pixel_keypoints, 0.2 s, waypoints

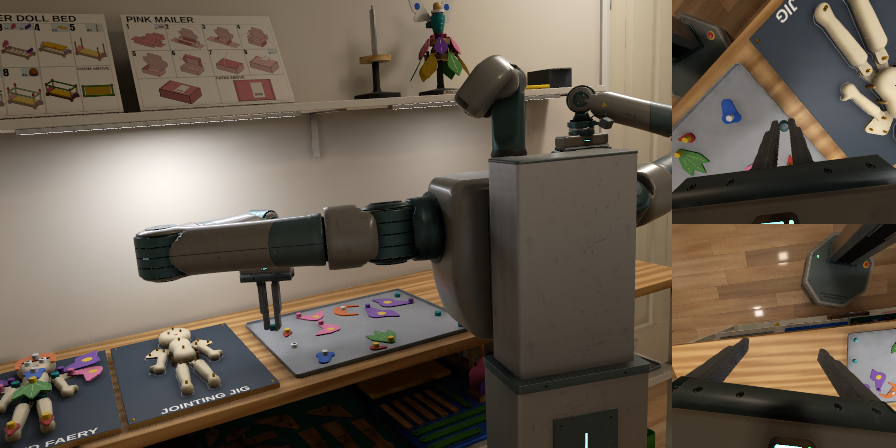R 664 -74 1503, 8 98 18, -98 11 -18, 128. L -161 254 1410, 8 98 18, -99 6 13, 18. Base. Camera 1356, -8 -98 -18

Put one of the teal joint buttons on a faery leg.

R743392500 L401586487402655485410654488 B500500500
